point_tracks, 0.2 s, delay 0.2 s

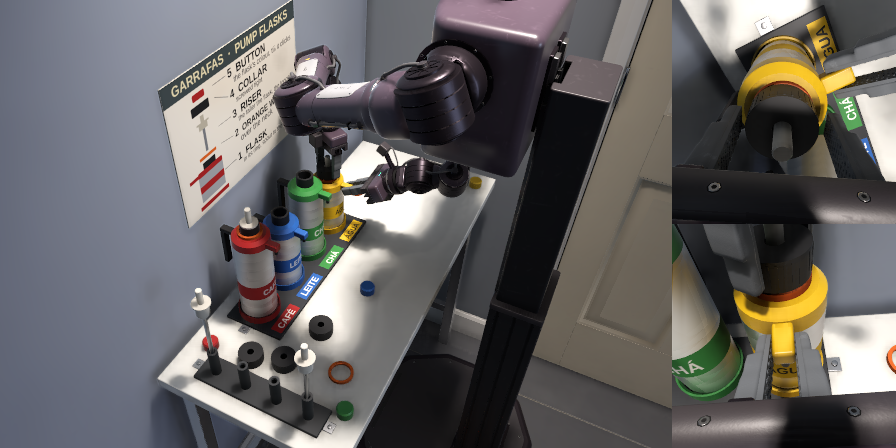R 34 -91 1537, -78 10 61, 45 -60 66, 17. L -20 -147 1524, 0 74 67, 53 57 -63, 65. Base. Camera 1111, 0 -74 -67
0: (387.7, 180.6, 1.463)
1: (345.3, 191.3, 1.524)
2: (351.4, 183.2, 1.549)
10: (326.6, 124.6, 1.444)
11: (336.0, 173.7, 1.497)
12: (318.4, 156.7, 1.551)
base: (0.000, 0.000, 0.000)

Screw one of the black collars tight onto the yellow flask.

0: (387.6, 180.7, 1.463)
1: (346.6, 189.6, 1.530)
2: (350.1, 185.1, 1.544)
10: (326.1, 124.6, 1.443)
11: (333.3, 171.5, 1.503)
12: (320.1, 158.7, 1.544)
